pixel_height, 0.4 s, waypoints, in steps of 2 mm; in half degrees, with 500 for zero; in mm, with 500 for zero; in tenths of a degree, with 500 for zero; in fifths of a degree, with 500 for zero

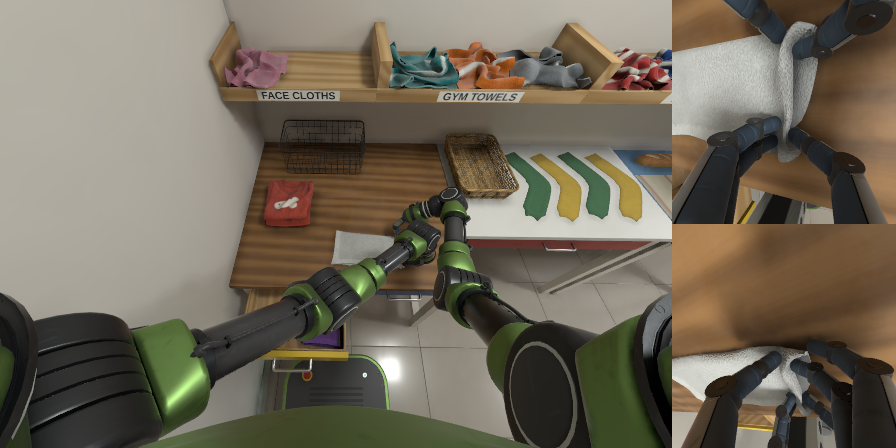R 247 845 484, -27 95 -18, 93 21 -32, 17, tips 0 -11 146, 12 33 145, -12 14 147. L 231 849 387, -33 92 19, 91 36 -20, 8, tips 0 12 145, 12 -12 147, -12 -13 148. Base. Head 0 57. Camera 1640, 0 84 54, 100 0 0

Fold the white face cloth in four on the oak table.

R399237394499500503483t500509500i500501502m500492501 L398260394500500501492t500500500i500510500m500504500 B500500500 E500500
